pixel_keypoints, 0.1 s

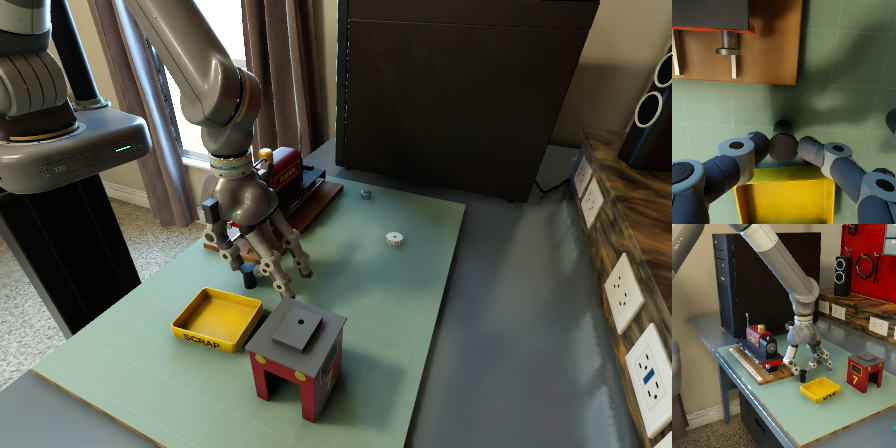R -151 68 606, -1 83 55, 92 23 -33, 23, tips 0 -25 175, 30 95 176, 0 22 177, -30 95 177. Base. Camera 456, 2 -83 -55

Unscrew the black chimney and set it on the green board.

R402469502401553503424564500t500497500i500500500m500502500r500500500 B500500500
